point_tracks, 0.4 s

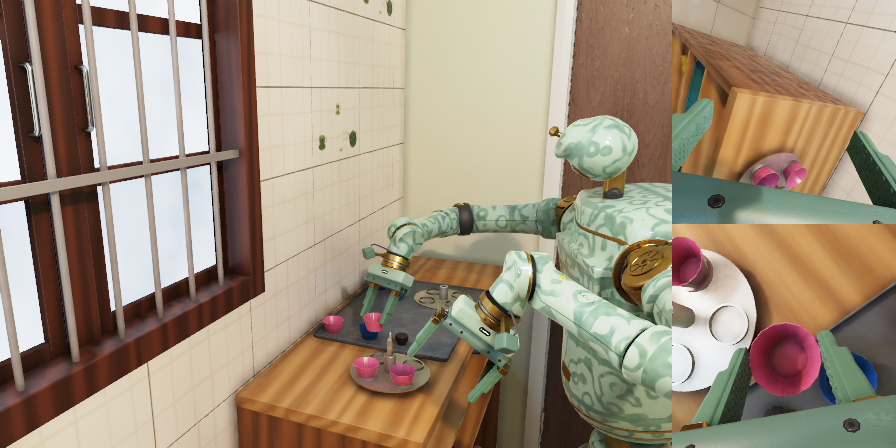R 93 221 1321, -37 92 -12, -66 -17 73, 54. L 177 242 901, -53 77 34, -80 -59 9, 110. Base. Camera 609, -1 -97 -23
0: (391.6, 268.6, 1.336)
1: (384.9, 319.7, 1.294)
2: (362.9, 310.8, 1.348)
10: (489.5, 318.2, 0.860)
11: (411.0, 346.4, 0.906)
12: (476.0, 395.3, 0.895)
base: (0.000, 0.000, 0.000)

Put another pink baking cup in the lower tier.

0: (391.1, 281.7, 1.274)
1: (391.5, 336.2, 1.230)
2: (364.1, 328.9, 1.269)
10: (489.6, 318.3, 0.860)
11: (411.1, 346.3, 0.906)
12: (476.1, 395.3, 0.895)
